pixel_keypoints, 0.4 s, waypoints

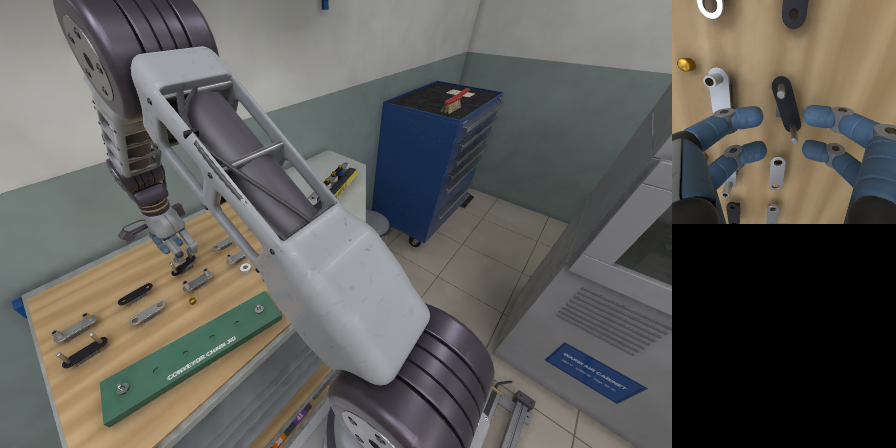R -421 79 731, -1 76 65, -82 -38 43, 34, tips 18 -25 131, 18 25 130, -18 25 131, -18 -25 131. Base. Camera 604, 0 -76 -65

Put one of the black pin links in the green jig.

R326492503352550504335538501t500500500i500499500m500499500r500501500 B500501500
